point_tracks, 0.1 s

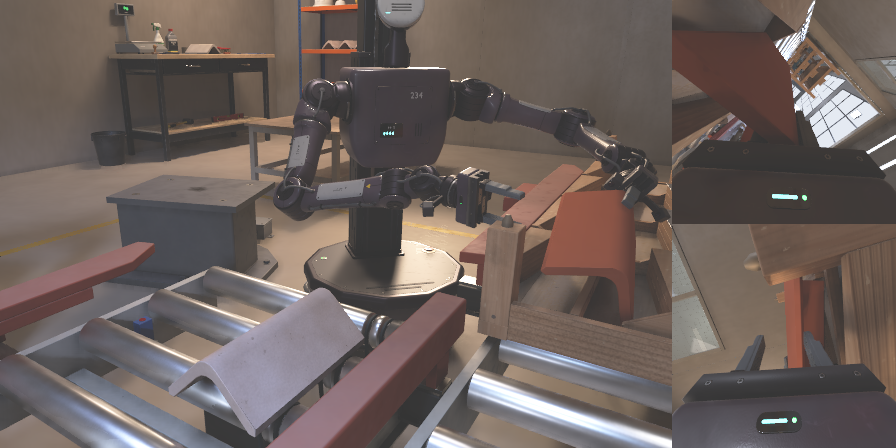R 347 -26 1023, 70 29 -65, 7 88 47, 56. L 550 -28 1027, -56 37 -74, 43 -63 -65, 31. Camera 919, 0 -95 -31
0: (461.1, 193.4, 1.101)
1: (516.2, 191.6, 1.005)
2: (512.6, 226.5, 1.041)
10: (628.3, 188.5, 1.116)
11: (629.0, 199.9, 1.011)
12: (608.8, 216.9, 1.043)

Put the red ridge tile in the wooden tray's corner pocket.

0: (457.2, 192.1, 1.107)
1: (511.5, 190.0, 1.011)
2: (508.2, 224.8, 1.047)
10: (633.4, 187.6, 1.111)
11: (623.2, 203.4, 1.020)
12: (616.2, 210.8, 1.033)
